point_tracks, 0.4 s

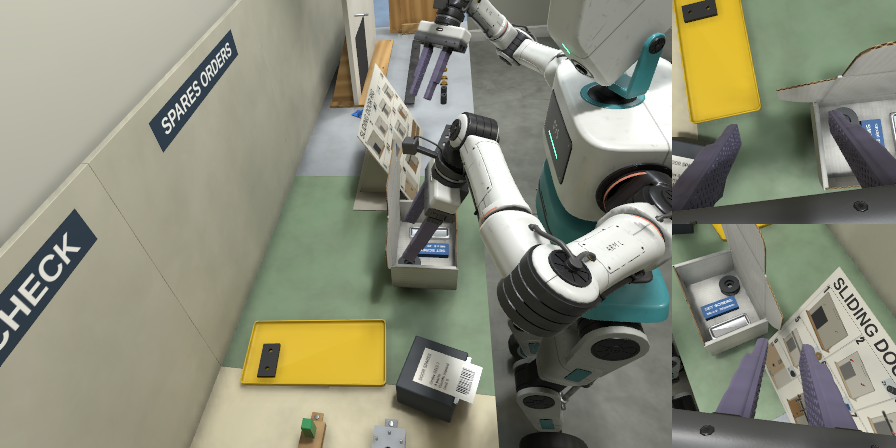R 220 -339 1131, -32 91 26, -71 -41 57, 34. L 152 23 889, -27 65 71, 15 -71 69, 93. Base. Camera 891, -14 -71 -69
0: (438.0, 44.5, 1.100)
1: (429.0, 94.3, 1.116)
2: (411.9, 89.3, 1.146)
10: (435.4, 193.1, 0.804)
11: (410.5, 215.0, 0.928)
12: (409.0, 255.2, 0.850)
base: (0.000, 0.000, 0.000)

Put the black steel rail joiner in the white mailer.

0: (438.0, 44.6, 1.100)
1: (429.0, 94.4, 1.116)
2: (411.8, 89.3, 1.146)
10: (393.0, 214.0, 0.761)
11: (372.3, 234.4, 0.886)
12: (368.5, 278.6, 0.807)
